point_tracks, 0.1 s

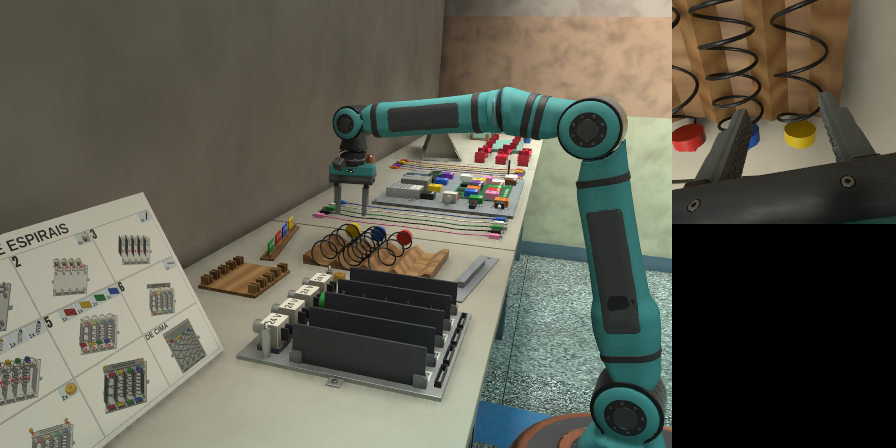R 39 -36 1539, -2 96 26, -98 -8 19, 56. Base. Camera 1348, 2 -96 -27
0: (351.5, 162.9, 1.508)
1: (364.8, 210.2, 1.532)
2: (335.6, 208.1, 1.547)
base: (0.000, 0.000, 0.000)

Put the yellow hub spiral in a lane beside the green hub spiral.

0: (354.1, 161.4, 1.567)
1: (366.1, 207.5, 1.586)
2: (339.1, 204.3, 1.612)
